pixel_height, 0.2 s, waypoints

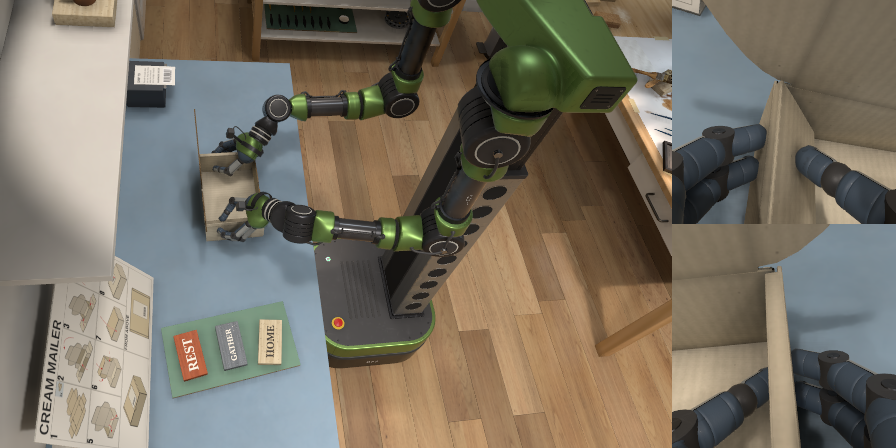R -126 1285 965, -74 66 -13, -18 -1 98, 4, tips 0 -10 143, 12 10 145, -12 10 145. L -84 1252 753, -76 65 -3, -20 -19 96, 19, tips 0 16 141, 12 -19 144, -12 -22 144. Base. Camera 1313, 14 84 53, 99 -17 0

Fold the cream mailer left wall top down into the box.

R215165022499499504497t500518490i500486494m500485494 L223225052492500497487t500502502i500504500m500508499 B500500500
